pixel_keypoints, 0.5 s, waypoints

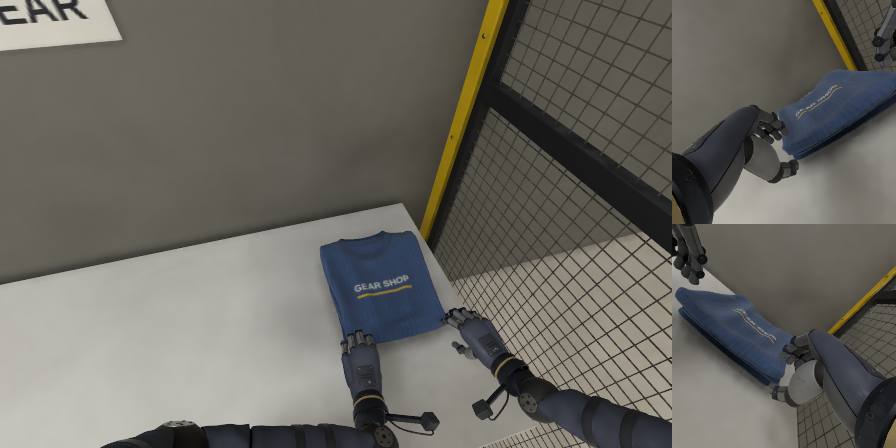R 280 266 770, -20 20 96, -36 -93 12, 42, tips 15 18 124, 21 75 125, 4 75 125, -12 75 121, -27 78 109. L 67 301 736, -2 16 99, 10 98 -16, 42, tips 15 -18 124, 21 -75 126, 4 -75 125, -12 -75 121, -27 -78 109. Base. Head 0 48. Camera 1646, 0 -67 -74

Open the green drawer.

R645656462622680456607636470t500500501i500501500m500500500r500500500l500500500 L529699458525709456522670464t500500500i500499500m500499500r500500500l500500500 B500500500
